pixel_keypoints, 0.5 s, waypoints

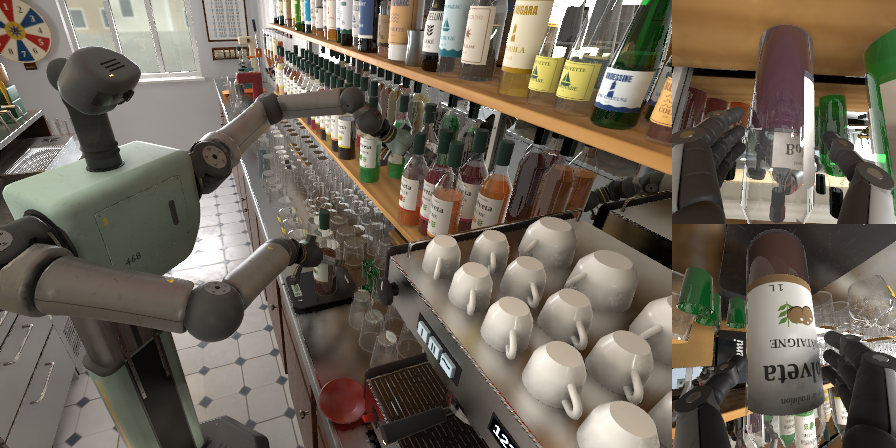R -32 100 1185, 47 12 88, -83 -29 48, 91, tips 0 -55 145, 23 53 147, 0 53 147, -23 53 147. L 282 -221 1239, 78 36 51, -29 -50 81, 90, tips 0 54 145, 23 -53 147, 0 -53 147, -23 -54 146. Camera 850, 0 -86 -52

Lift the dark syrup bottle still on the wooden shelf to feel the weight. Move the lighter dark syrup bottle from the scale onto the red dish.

R468543500501554504477539496t500510500i500490500m500490500r500490500 L559372500578391494592407506t500490500i500510500m500510500r500511500
